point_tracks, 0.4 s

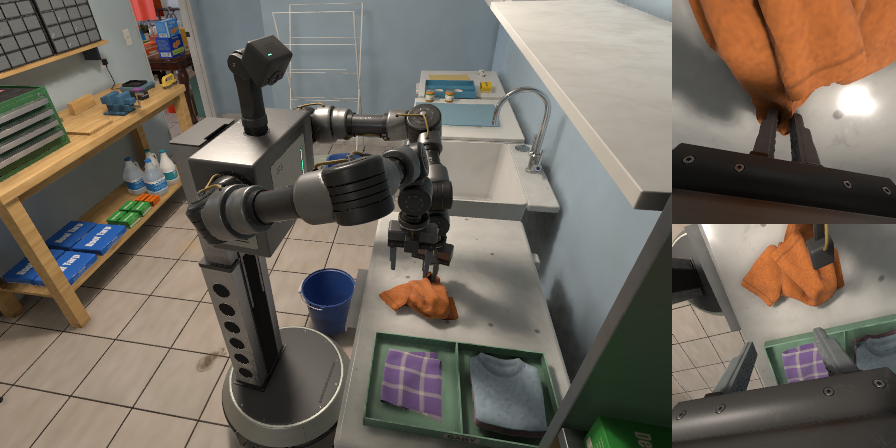R 184 104 990, 5 81 58, 98 8 -19, 70. L 287 157 1212, 5 81 58, -90 -21 38, 17. Base. Camera 1713, -4 -81 -58
0: (412.0, 225.9, 0.920)
1: (390.6, 262.9, 0.999)
2: (427.2, 266.5, 0.981)
10: (432.3, 243.6, 1.143)
11: (422.8, 272.7, 1.219)
12: (434.7, 275.9, 1.206)
base: (0.000, 0.000, 0.000)

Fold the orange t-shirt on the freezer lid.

0: (412.2, 225.9, 0.920)
1: (390.8, 262.9, 0.999)
2: (427.4, 266.5, 0.982)
10: (432.4, 244.1, 1.145)
11: (423.9, 273.5, 1.220)
12: (433.1, 276.0, 1.209)
